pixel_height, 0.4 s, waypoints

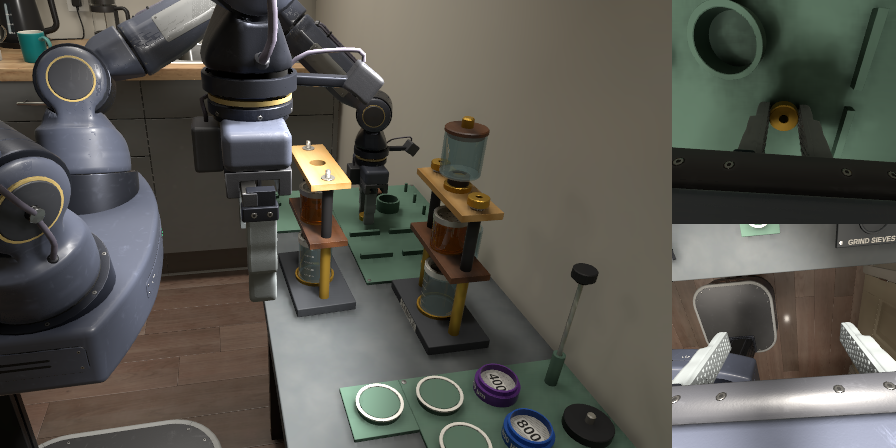R -61 231 386, 0 100 0, 22 0 -97, 110. L 84 490 963, 0 100 0, 21 0 -98, 27. Base. Camera 503, 2 47 88, 100 -4 0

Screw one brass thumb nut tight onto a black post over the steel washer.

R255245272500500500500 L365211019500500500494 B500500500
